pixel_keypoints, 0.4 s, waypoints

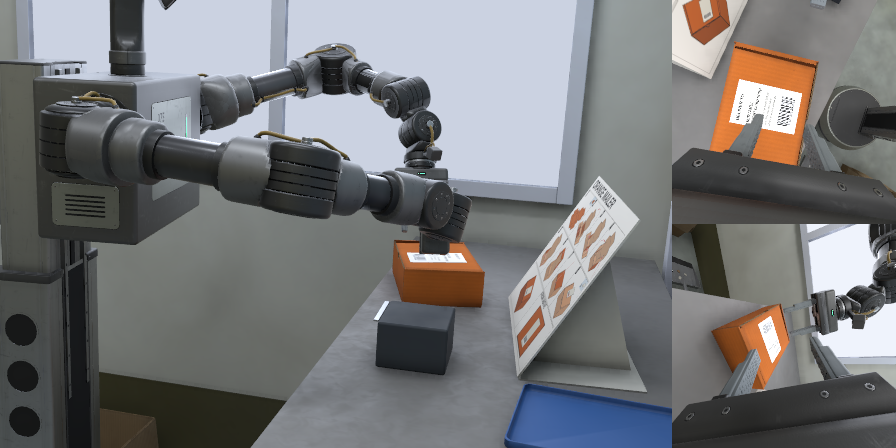R 169 6 1541, -3 9 100, 4 -100 9, 70. L 176 5 1719, -1 98 -22, -100 -1 -2, 56. Base. Camera 500, 4 -98 -22

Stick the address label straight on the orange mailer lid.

R599495500589539501590467500 L585381526561461526609461527 B500500501
